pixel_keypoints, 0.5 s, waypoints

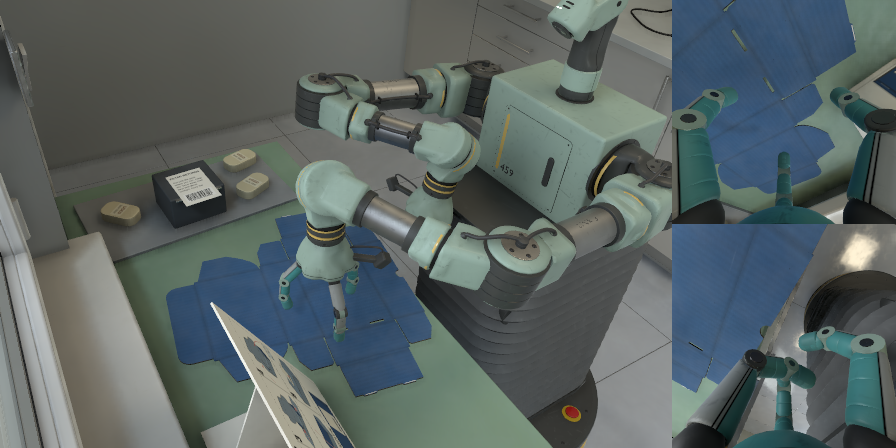R 151 58 1212, -23 80 55, 90 -4 43, 36, tips 0 25 108, 23 13 132, -23 13 132. L -17 139 1033, -1 81 58, 34 55 -76, 113, tips 0 65 147, 56 -32 147, -56 -32 147. Base. Camera 839, 4 -78 -63

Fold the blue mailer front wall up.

R594468500562544499588541501t500500502i500500500m500500500 L480587543495708540469626540t500499500i500500500m500500500 B500500500
